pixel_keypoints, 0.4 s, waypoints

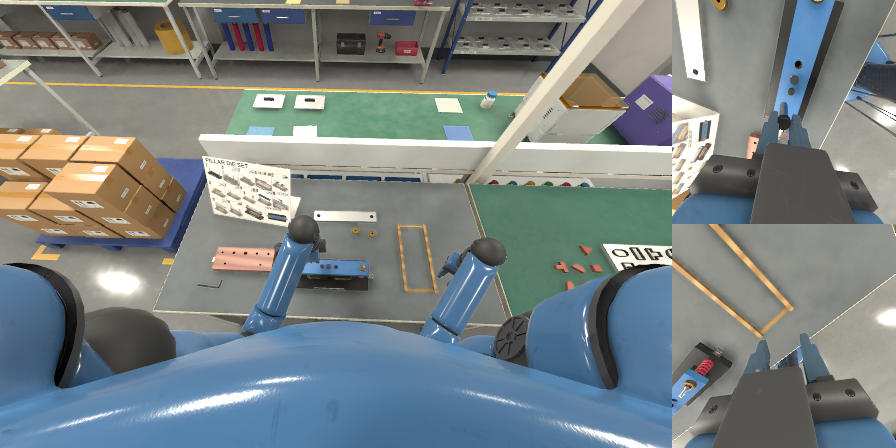R 383 182 759, 0 50 87, 82 50 -29, 45. L -72 107 764, 4 42 91, 1 91 -42, 19. Base. Head 0 60. Camera 928, 0 -50 -87

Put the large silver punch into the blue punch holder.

R629561501 L497536516497559513497551505 B500500501 E503500
